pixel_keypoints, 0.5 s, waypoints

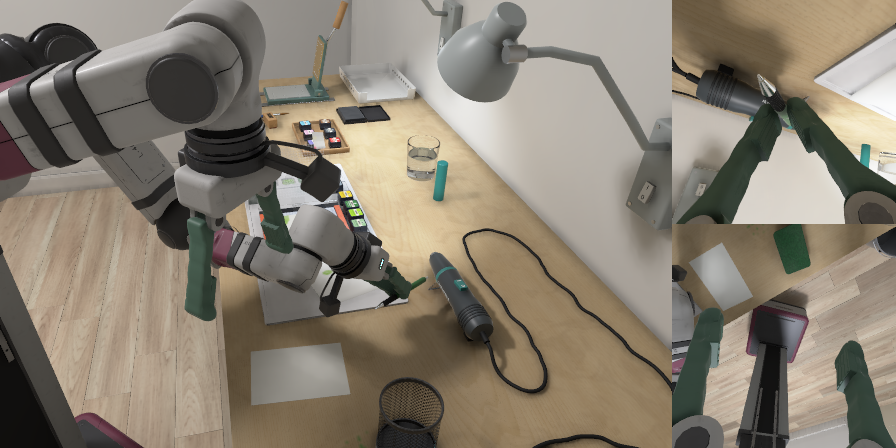R -89 44 511, 0 83 56, -53 48 -70, 100. L 102 106 890, 63 46 63, -70 -1 71, 8. Camera 666, 0 -83 -56

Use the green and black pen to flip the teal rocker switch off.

R394401499 L537496498576559482586548496
